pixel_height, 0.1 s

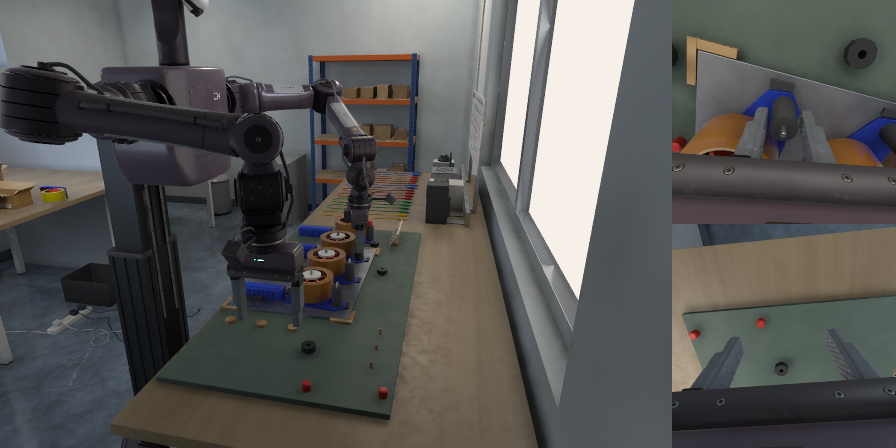R -112 373 637, 0 100 0, -97 0 23, 84. L 64 484 1210, 0 100 0, -6 0 -100, 32. Base. Camera 551, 0 32 95, 100 1 0

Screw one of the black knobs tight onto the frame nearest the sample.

L359244071500500500508 B500500500
